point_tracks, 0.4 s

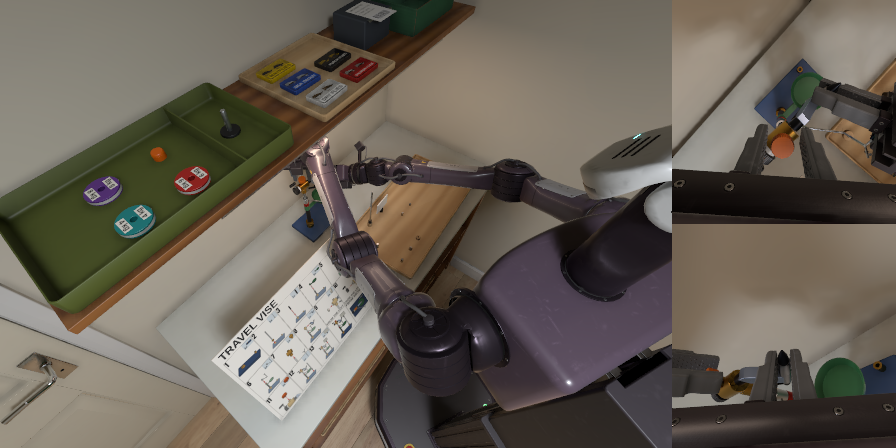R -53 -160 1066, -87 -2 49, 49 -3 87, 12. L -106 -149 999, 5 40 91, 100 -1 -5, 33. Base. Camera 988, -5 -58 -81
0: (351.1, 173.0, 1.007)
1: (316.5, 174.7, 1.052)
2: (321.7, 175.7, 1.080)
10: (295.1, 152.6, 0.889)
11: (309.8, 175.6, 0.997)
12: (292.9, 175.8, 1.000)
base: (0.000, 0.000, 0.000)

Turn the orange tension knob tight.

0: (351.3, 172.9, 1.007)
1: (317.6, 174.7, 1.057)
2: (320.8, 175.4, 1.074)
10: (297.3, 152.3, 0.890)
11: (308.2, 173.3, 1.004)
12: (292.2, 178.6, 0.994)
